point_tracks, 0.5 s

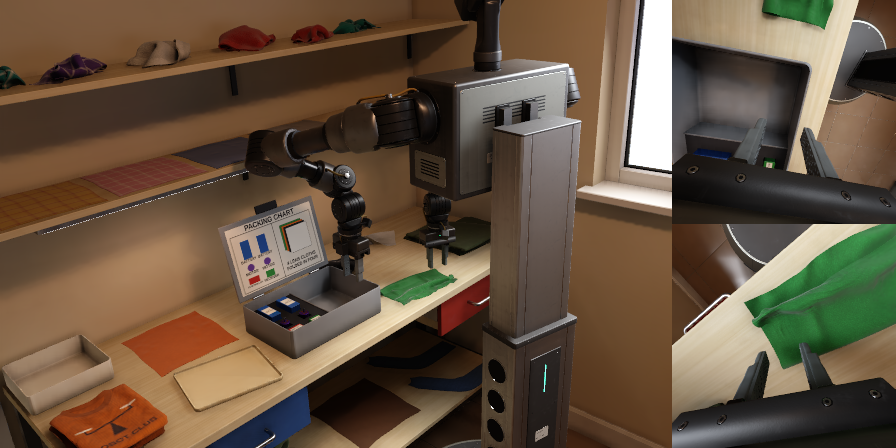R 338 129 2129, 6 93 36, -93 18 -31, 42. L 49 146 1855, 7 93 37, 64 24 -73, 46. Base. Camera 1746, -7 -93 -36
0: (436.3, 228.2, 2.086)
1: (444.5, 259.8, 2.139)
2: (428.2, 263.5, 2.120)
10: (349.3, 235.2, 1.811)
11: (359.6, 276.8, 1.831)
12: (344.6, 270.0, 1.879)
base: (0.000, 0.000, 0.000)

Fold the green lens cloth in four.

0: (435.3, 232.6, 2.099)
1: (441.3, 263.4, 2.158)
2: (428.9, 268.8, 2.122)
10: (349.5, 235.1, 1.811)
11: (359.7, 276.6, 1.831)
12: (344.7, 269.9, 1.879)
